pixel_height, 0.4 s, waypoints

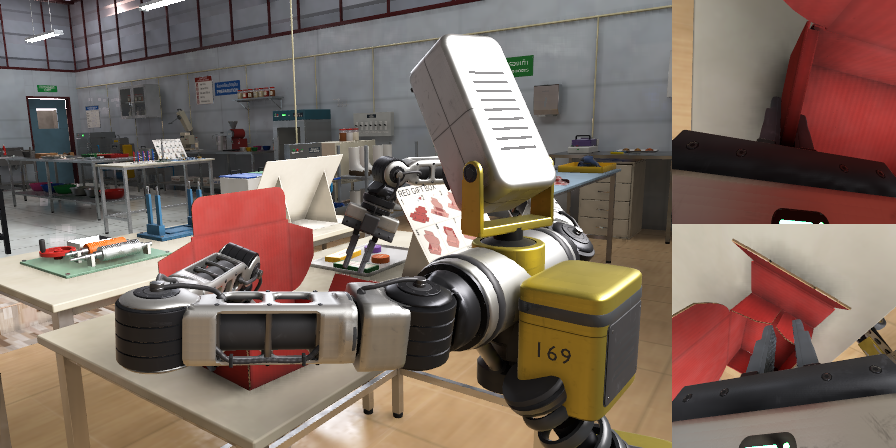R 29 292 1126, -38 92 -7, 92 37 -13, 22. L -228 409 925, -29 91 29, 70 0 72, 9. Base. Camera 432, -1 18 98, 100 3 0

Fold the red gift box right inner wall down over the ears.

R370271110509449541500 L215362019499501501498 B500500500
